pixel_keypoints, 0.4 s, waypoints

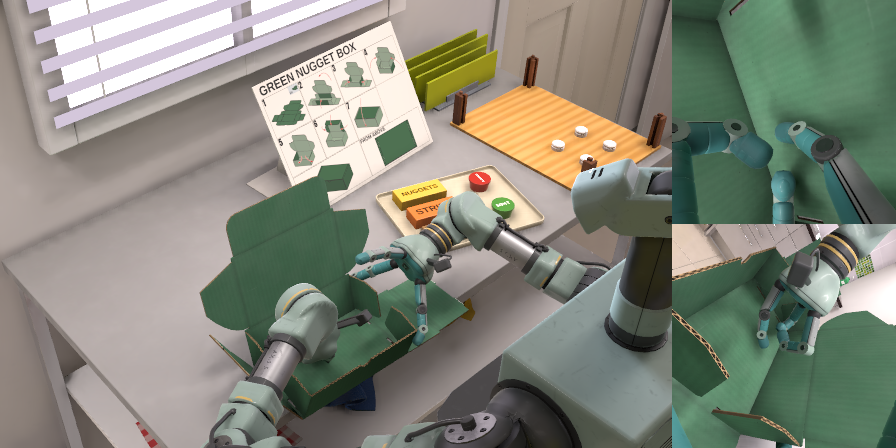R 57 130 1533, -74 61 -29, -66 -74 14, 142, tips 0 -109 127, 91 52 133, -95 55 129. L -35 221 1553, 4 35 93, 73 63 -27, 10, tips 0 -1 146, 17 -9 108, -16 -10 108. Base. Camera 1164, 0 -78 -63

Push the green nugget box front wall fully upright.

R579547500561663500500559500t500518511i475486513m524487516 L476665504488701502472679504t500516508i500500500m500500500 B500500500
